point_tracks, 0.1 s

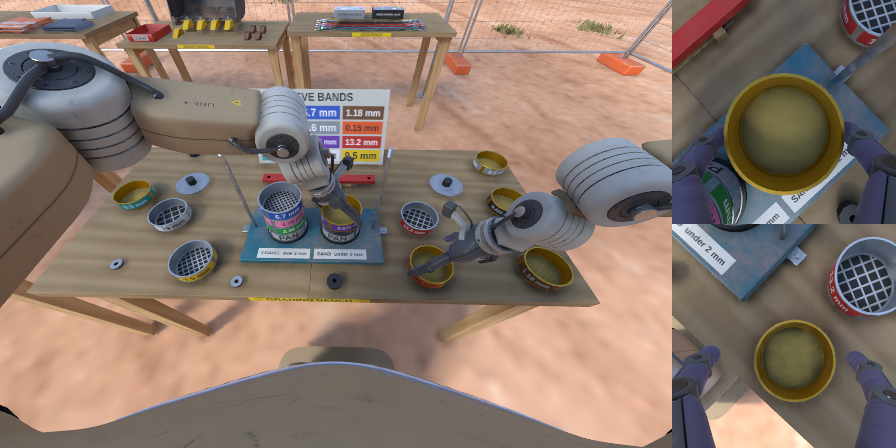R 222 69 513, -24 31 92, 77 -51 38, 121, tips 0 -69 146, 0 68 147. L 12 -35 581, 27 29 92, 75 53 -39, 102, tips 0 60 147, 0 -59 147. Base. Camera 544, 0 -59 -80
0: (474.5, 241.0, 0.403)
1: (412.1, 271.6, 0.487)
2: (449.5, 236.9, 0.540)
3: (0.000, -0.069, 0.146)
4: (0.000, 0.068, 0.147)
10: (325.1, 189.6, 0.471)
11: (358.1, 221.8, 0.557)
12: (322.3, 198.1, 0.605)
13: (0.000, 0.060, 0.147)
14: (0.000, -0.059, 0.147)
base: (0.000, 0.000, 0.000)

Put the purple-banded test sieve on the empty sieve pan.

0: (480.6, 245.7, 0.413)
1: (417.9, 273.9, 0.498)
2: (454.5, 239.9, 0.550)
3: (0.000, -0.070, 0.146)
4: (0.000, 0.069, 0.147)
10: (325.0, 189.1, 0.470)
11: (355.8, 219.9, 0.559)
12: (324.4, 199.1, 0.601)
13: (0.000, 0.040, 0.148)
14: (0.000, -0.029, 0.147)
